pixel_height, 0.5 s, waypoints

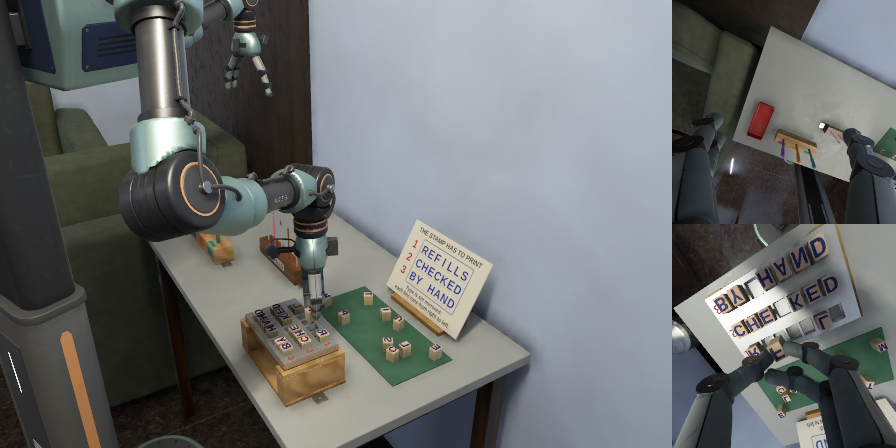R -43 603 882, 3 100 -5, -12 6 99, 0, tips 0 -19 146, 12 7 144, -12 -12 128. L -242 358 1581, 0 100 0, 78 0 -62, 126, tips 0 75 145, 12 -74 147, -12 -74 147. Base. Camera 733, 0 44 90, 100 1 0

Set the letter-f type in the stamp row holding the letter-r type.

R315312111499507501500t500506498i500494497m500500500 L248086375 B500500500
